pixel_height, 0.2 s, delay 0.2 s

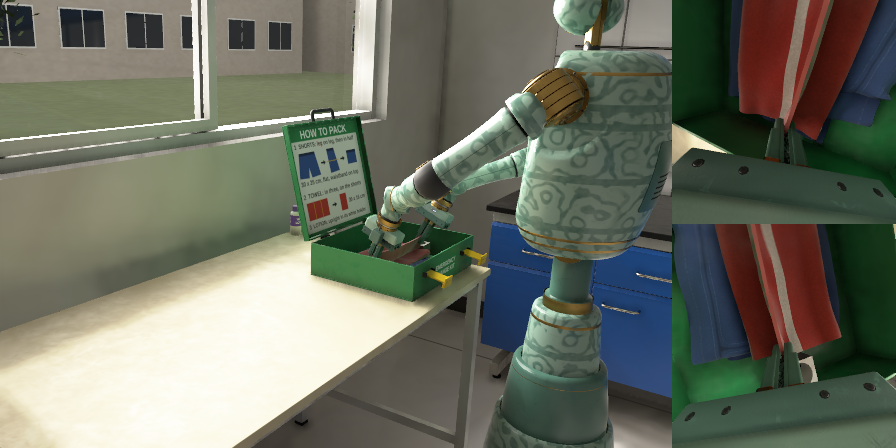R 287 603 2020, -45 89 -2, -74 -37 56, 3. L 122 606 1807, -29 93 24, 74 38 -55, 3. Base. Camera 684, 1 27 96, 100 -3 0

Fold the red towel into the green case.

R413230105499500499497 L365250102499501498497 B500500500
